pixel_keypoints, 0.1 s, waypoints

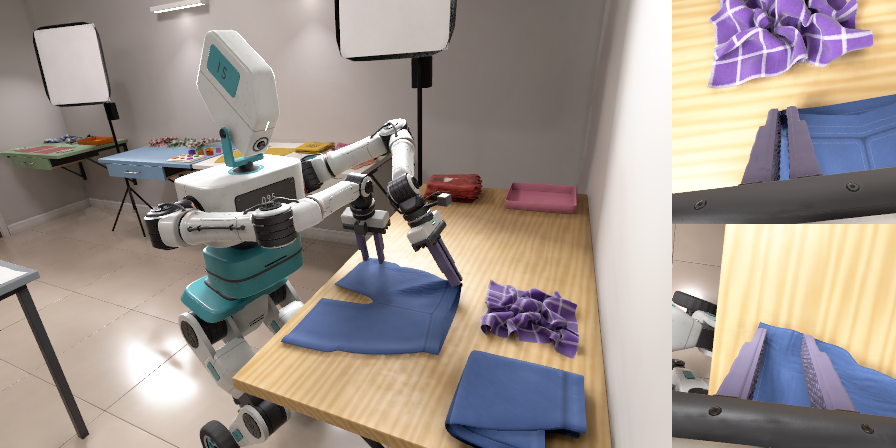R 113 100 1243, 21 78 59, 88 11 -47, 40. L 294 136 1021, 51 86 8, -48 36 -80, 9. Base. Camera 1369, -8 -92 -38

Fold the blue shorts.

R530504501529548500544551503 L595519499617584503619578497 B500500500
